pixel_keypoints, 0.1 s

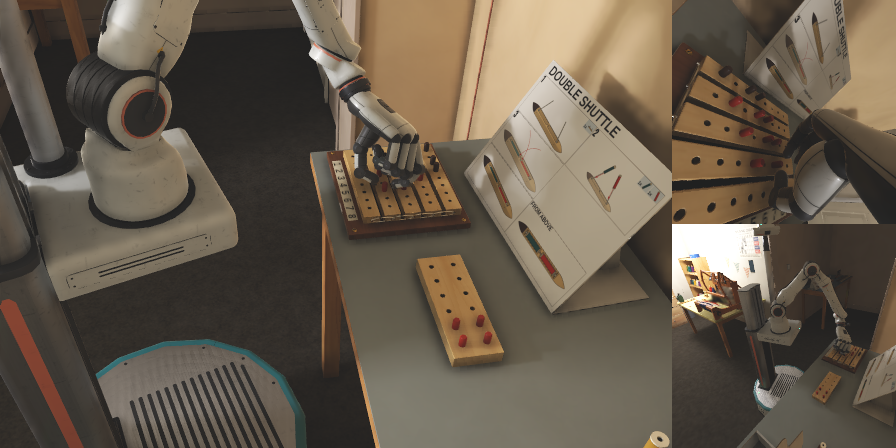R 99 -74 1287, -12 96 27, 92 20 -32, 12, tips 24 42 155, 25 89 156, 9 62 105, -14 57 93, -30 56 84. Camera 834, 2 -76 -66

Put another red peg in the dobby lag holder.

R558347483545433484557437485t500503499i500500500m500500500r500500500l500500500
